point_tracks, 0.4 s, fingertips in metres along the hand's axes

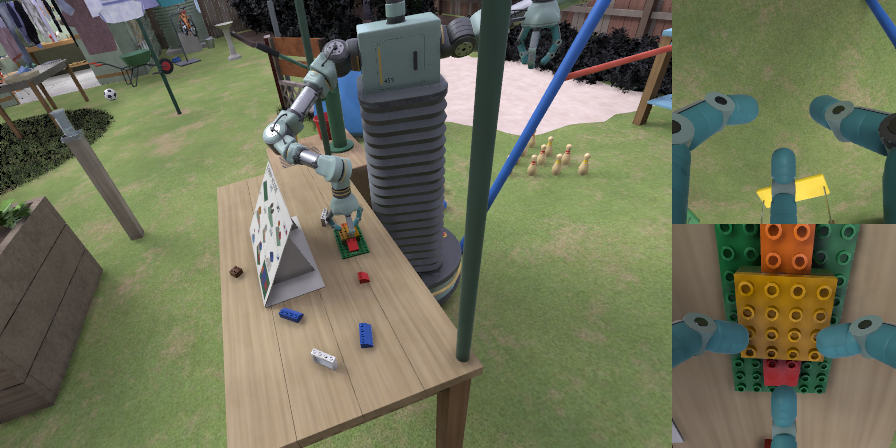R 44 21 1213, 16 78 60, 95 5 -32, 46, tips 0 -33 136, 27 15 133, -26 15 133. L 573 -473 1021, 16 78 60, -44 -49 75, 40, tips 0 28 147, 24 -14 147, -24 -14 147. Base. Camera 802, -16 -78 -60
0: (342.5, 200.4, 1.140)
1: (338.6, 228.6, 1.223)
2: (357.1, 229.6, 1.202)
3 thumb: (0.000, -0.033, 0.136)
4 index: (0.027, 0.015, 0.133)
5 middle: (-0.026, 0.015, 0.133)
10: (540.7, 12.3, 0.949)
11: (524.2, 58.3, 1.044)
12: (542.0, 61.0, 0.999)
13 thumb: (0.000, 0.028, 0.147)
14 index: (0.024, -0.014, 0.147)
15 middle: (-0.024, -0.014, 0.147)
base: (0.000, 0.000, 0.000)

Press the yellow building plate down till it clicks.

0: (342.5, 201.0, 1.144)
1: (339.4, 229.1, 1.226)
2: (356.2, 230.0, 1.207)
3 thumb: (0.000, -0.029, 0.133)
4 index: (0.024, 0.014, 0.133)
5 middle: (-0.024, 0.014, 0.133)
10: (540.6, 12.3, 0.949)
11: (524.2, 58.3, 1.044)
12: (542.0, 61.1, 0.999)
14 index: (0.025, -0.014, 0.148)
